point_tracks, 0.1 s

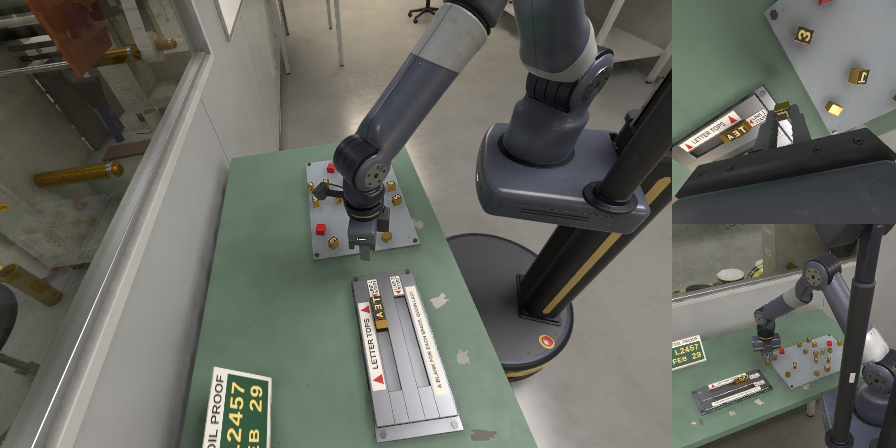R 62 52 648, 10 65 75, 15 -76 64, 20. Base. Camera 594, -10 -65 -75
0: (363.1, 208.3, 0.558)
1: (364.2, 256.5, 0.635)
2: (366.0, 240.7, 0.661)
base: (0.000, 0.000, 0.000)

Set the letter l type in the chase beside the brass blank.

0: (367.9, 227.0, 0.528)
1: (367.3, 270.2, 0.613)
2: (371.6, 262.4, 0.624)
